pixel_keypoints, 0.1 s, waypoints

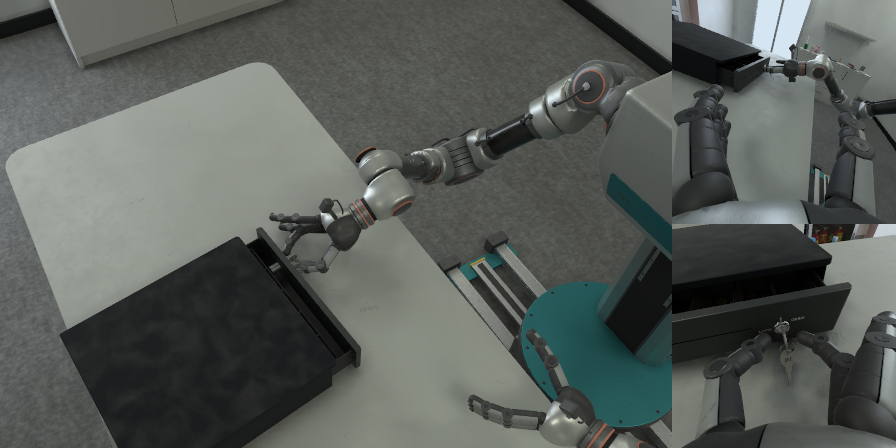R -83 69 1310, -83 55 6, -43 -72 55, 29, tips 0 -24 145, 23 98 133, 0 23 146, -23 98 133. L 279 242 1066, -70 -52 49, 68 -70 23, 126, tips 0 76 145, 23 -74 147, 0 -74 147, -23 -74 147. Camera 1123, -1 -61 -80

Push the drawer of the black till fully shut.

R485522487441588486430556489t500499500i500505496m500500500r500505496 L731794505695672504640772506
